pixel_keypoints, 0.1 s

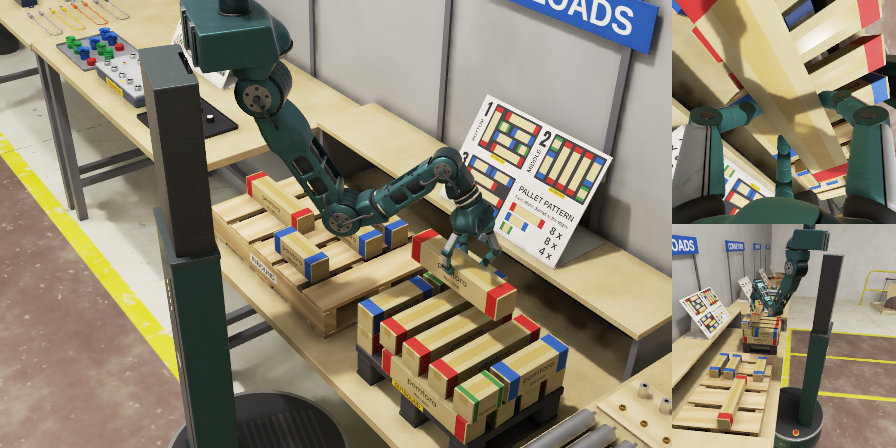R 298 83 1950, 0 83 55, -91 -23 34, 63, tips 0 -34 151, 45 26 153, -29 17 151. Base. Camera 1520, -1 -83 -56

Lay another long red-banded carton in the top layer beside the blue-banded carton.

R633497508643569509615557506t500511497i470482492m516491493 B500500500
